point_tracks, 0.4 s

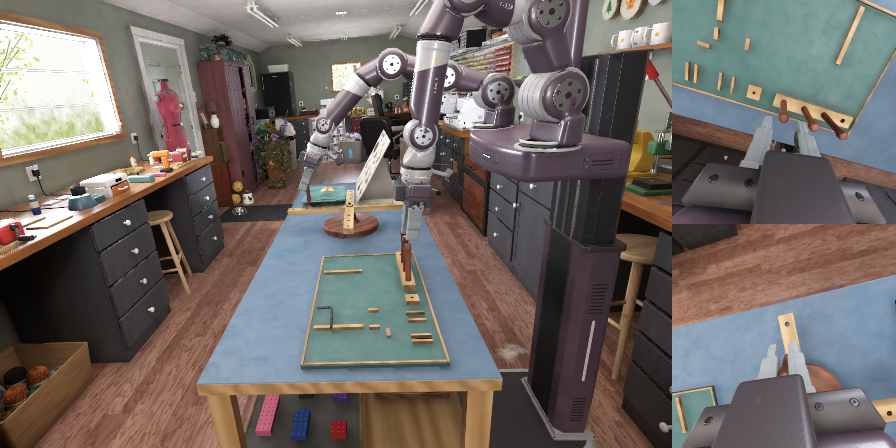R -112 -130 1316, -35 88 33, 9 -31 95, 15. L 174 18 887, -3 94 33, -7 -33 94, 32. Base. Camera 484, -7 -94 -34
0: (314.2, 153.2, 1.277)
1: (301.9, 186.8, 1.300)
2: (303.7, 184.6, 1.333)
10: (414.4, 180.6, 0.848)
11: (406.3, 227.0, 0.912)
12: (412.1, 234.9, 0.863)
base: (0.000, 0.000, 0.000)

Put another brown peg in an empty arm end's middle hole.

0: (312.0, 153.6, 1.283)
1: (300.0, 186.2, 1.316)
2: (301.1, 184.8, 1.335)
10: (414.5, 180.7, 0.847)
11: (406.5, 227.1, 0.911)
12: (412.2, 235.0, 0.862)
